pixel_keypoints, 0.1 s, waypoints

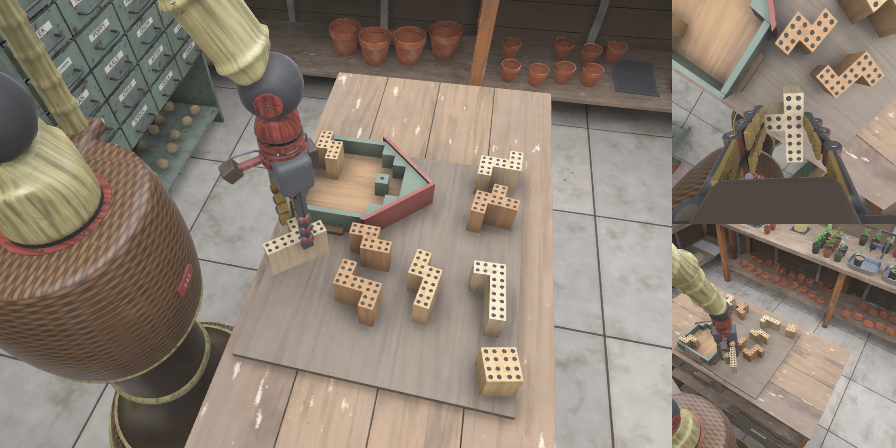R -63 2 829, 7 62 78, 44 68 -58, 52. Base. Camera 1646, -6 -62 -78

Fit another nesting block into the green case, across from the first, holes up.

R485339558493400549488438557 B500500500
